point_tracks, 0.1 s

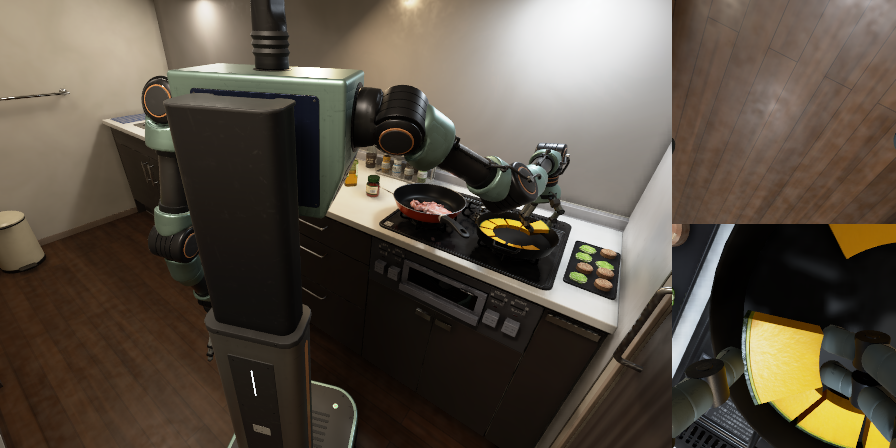R 655 3 1046, 18 85 50, -98 13 14, 42, tips 0 -31 145, 12 29 147, -12 29 146. L -420 424 1196, -9 79 60, -27 56 -78, 126, tips 0 75 145, 12 -74 147, -12 -74 147. Base. Camera 1487, 2 -86 -51
0: (543.6, 190.3, 0.986)
1: (548.8, 222.6, 1.041)
2: (528.1, 225.1, 1.050)
3: (0.000, -0.031, 0.145)
4: (0.012, 0.029, 0.147)
5: (-0.012, 0.029, 0.146)
10: (216.6, 318.1, 1.124)
11: (209.5, 355.7, 1.139)
12: (231.3, 322.2, 1.253)
13: (0.000, 0.075, 0.145)
14: (0.012, -0.074, 0.147)
15: (-0.012, -0.074, 0.147)
base: (0.000, 0.000, 0.000)

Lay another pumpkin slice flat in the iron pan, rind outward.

0: (542.8, 196.1, 0.996)
1: (545.6, 228.2, 1.051)
2: (529.9, 230.0, 1.058)
3: (0.000, -0.024, 0.144)
4: (0.012, 0.024, 0.146)
5: (-0.012, 0.024, 0.146)
10: (216.6, 318.1, 1.124)
11: (209.5, 355.6, 1.140)
12: (231.3, 322.2, 1.254)
